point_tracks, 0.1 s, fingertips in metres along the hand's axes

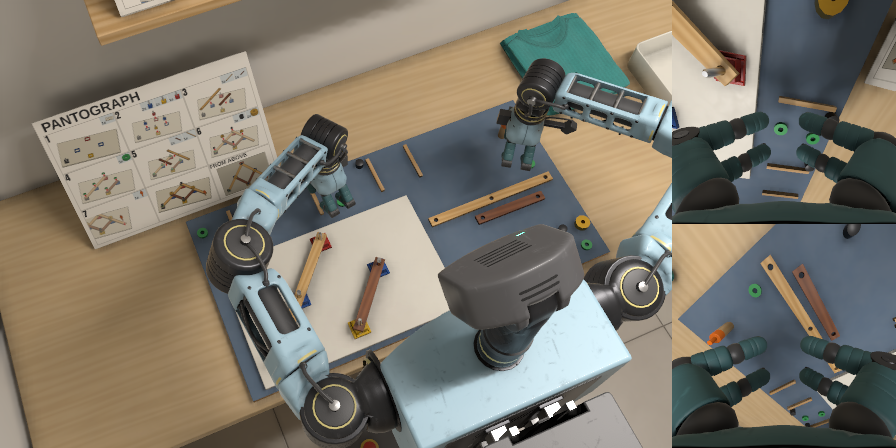R 358 -146 1506, 0 44 90, -20 88 -43, 28, tips 19 -22 109, 19 22 109, -19 23 109, -19 -22 109. L -21 -56 1535, 0 44 90, -55 -75 37, 25, tips 18 20 109, 19 -21 109, -19 -21 109, -19 21 109. Base. Camera 2242, -1 -44 -90
0: (526.9, 116.2, 1.399)
1: (514.4, 140.3, 1.517)
2: (512.0, 160.4, 1.496)
3 thumb: (0.019, -0.022, 0.109)
4 index: (0.019, 0.022, 0.109)
5 middle: (-0.019, 0.023, 0.109)
6 ring: (-0.019, -0.022, 0.109)
10: (323.7, 165.6, 1.427)
11: (318.7, 187.7, 1.543)
12: (330.7, 203.9, 1.527)
13 thumb: (0.018, 0.020, 0.109)
14 index: (0.019, -0.021, 0.109)
15 middle: (-0.019, -0.021, 0.109)
16 ring: (-0.019, 0.021, 0.109)
base: (0.000, 0.000, 0.000)

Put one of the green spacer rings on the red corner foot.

0: (554.9, 101.1, 1.406)
1: (542.9, 126.6, 1.523)
2: (536.3, 145.4, 1.504)
4 index: (0.019, 0.022, 0.108)
10: (347.1, 158.2, 1.454)
11: (339.7, 180.7, 1.569)
12: (353.6, 195.1, 1.554)
13 thumb: (0.018, 0.021, 0.109)
16 ring: (-0.019, 0.020, 0.109)
